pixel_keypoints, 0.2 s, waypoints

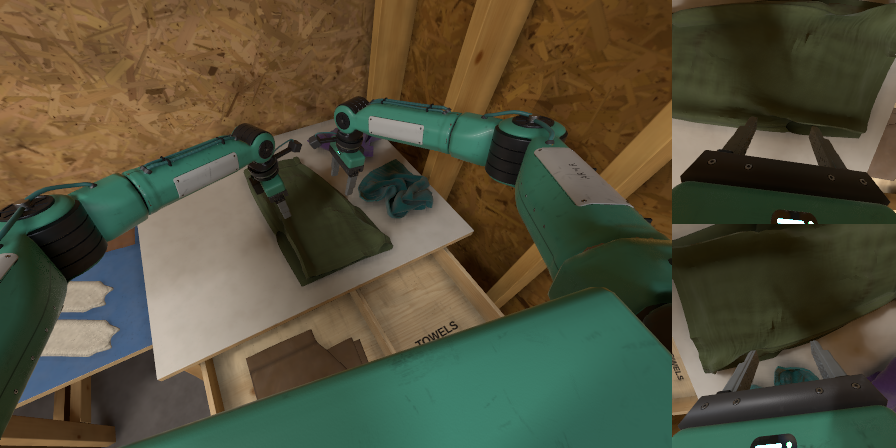R 17 -124 870, -12 65 75, -46 -71 54, 77. L -150 -58 816, 13 55 82, 45 70 -55, 77. Base. Head -17 53. Camera 860, 0 -60 -80

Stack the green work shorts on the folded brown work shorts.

R507398526509463524494433522 L437433537 B500500500 E500500
